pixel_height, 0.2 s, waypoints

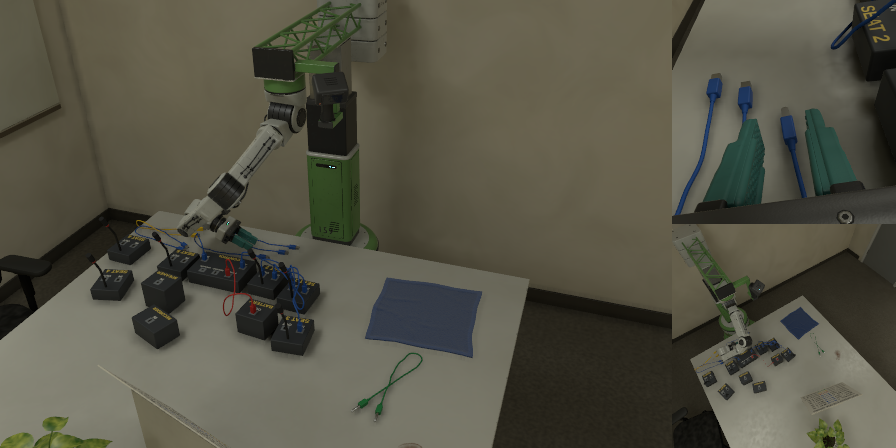R -343 1255 1973, 85 46 -27, -30 0 -95, 34. Base. Camera 1314, -2 51 86, 100 3 0

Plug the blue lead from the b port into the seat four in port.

R257249034503494509500 B500500500
